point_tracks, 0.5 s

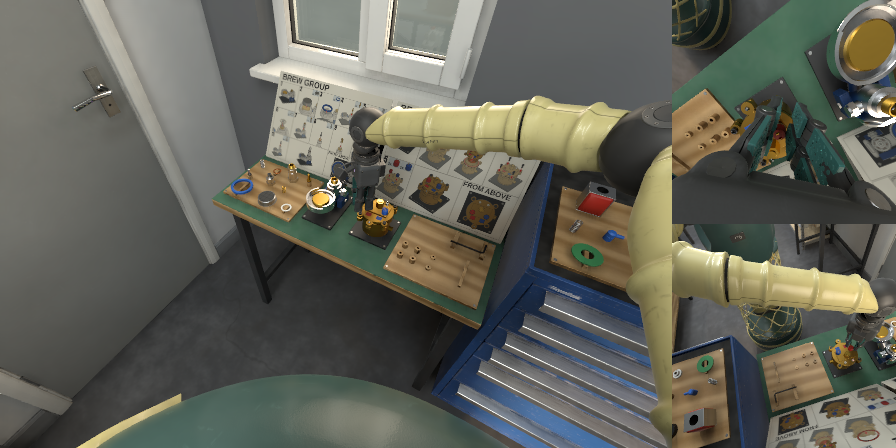R 73 -61 891, 0 68 74, -20 -72 66, 17. Camera 1471, 0 -67 -74
0: (364.2, 166.1, 0.803)
1: (363.1, 205.5, 0.879)
2: (359.7, 196.5, 0.904)

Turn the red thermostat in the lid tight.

0: (365.2, 162.4, 0.814)
1: (358.1, 201.9, 0.889)
2: (366.5, 192.3, 0.916)
